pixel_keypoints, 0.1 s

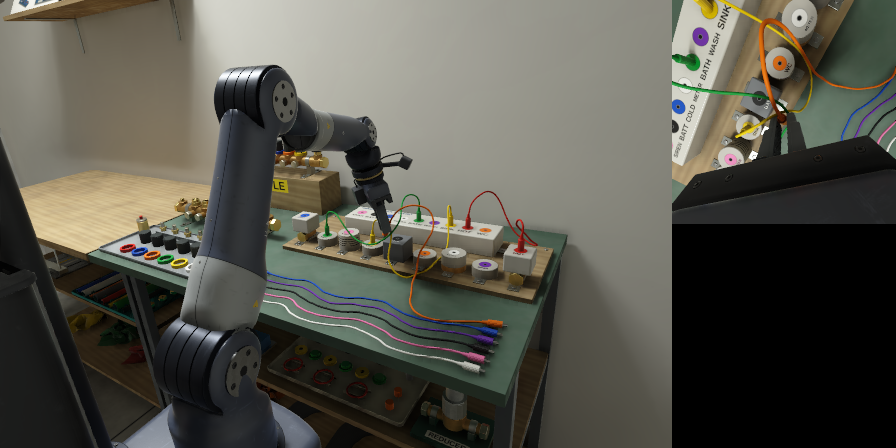R 113 5 1011, 31 86 40, 19 36 -91, 11. Base. Camera 1362, -8 -93 -37

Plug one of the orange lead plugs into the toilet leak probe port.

R545442490565501492569505503
